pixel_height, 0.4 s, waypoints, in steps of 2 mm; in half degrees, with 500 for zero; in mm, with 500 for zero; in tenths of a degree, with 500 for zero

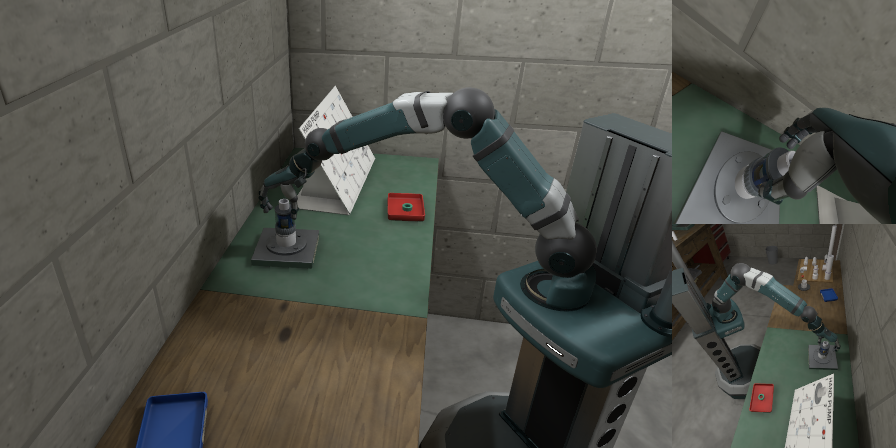R -149 687 1197, -3 100 2, -89 -3 45, 65, tips 14 5 124, 21 84 126, 4 84 125. Base. Camera 1572, 0 52 85, 100 0 0

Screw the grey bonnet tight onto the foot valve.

R265209443500499501493t501508501i500500499m500500500 B500500501
